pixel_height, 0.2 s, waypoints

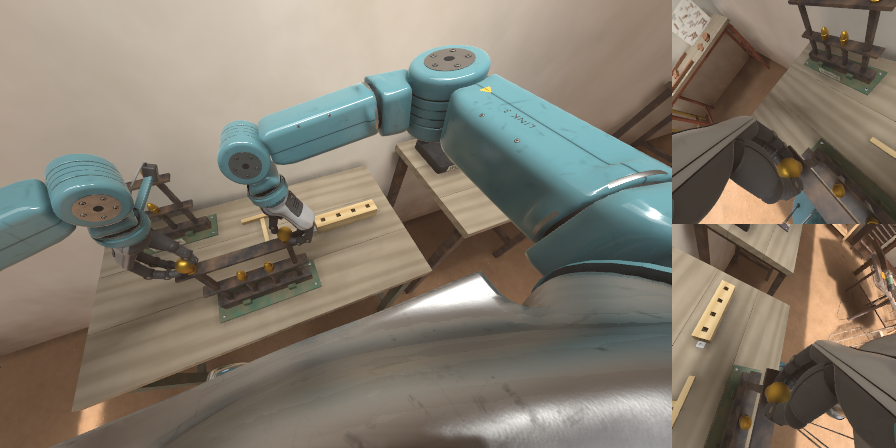R -110 430 253, -41 91 0, 90 40 -14, 27, tips 15 23 124, 21 65 126, 4 64 125. L -314 428 179, 41 91 5, 88 -41 26, 26, tips 15 -24 124, 21 -65 125, 4 -66 125. Base. Head -21 57. Camera 727, 0 84 54, 100 0 0

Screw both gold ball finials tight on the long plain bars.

R285233297500526500485t500508499i500494499m500497499 L181263299500526500485t501490498i500508498m500504499 B500500500 E500500
